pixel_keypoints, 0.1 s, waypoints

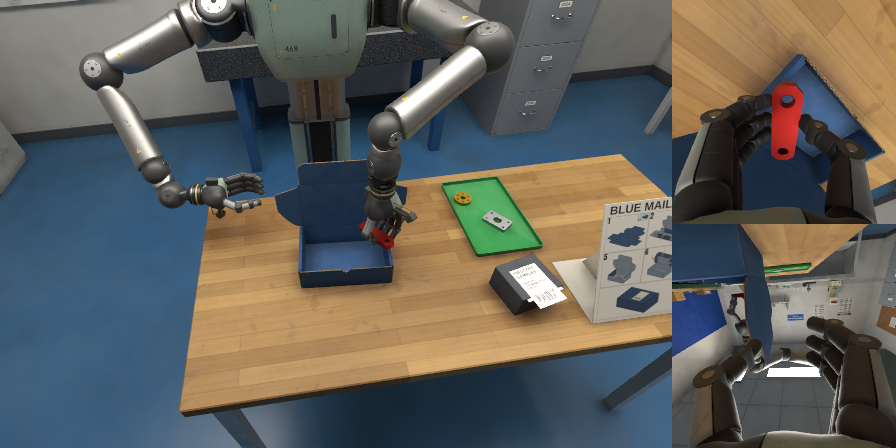R -226 -85 1073, 100 -2 7, -6 -72 70, 51, tips 0 -35 145, 23 34 147, 0 33 147, -23 34 147. L 117 27 986, 5 69 72, -74 51 -44, 28, tips 0 25 145, 23 -21 146, 0 -20 146, -23 -20 147. Base. Camera 869, -4 -69 -72

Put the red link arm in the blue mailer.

R378455500419465503421443497t500500500i500500500m500499500r500500500 L514468499509521507521517490t500489497i500504499m500505498r500505498 B500500500
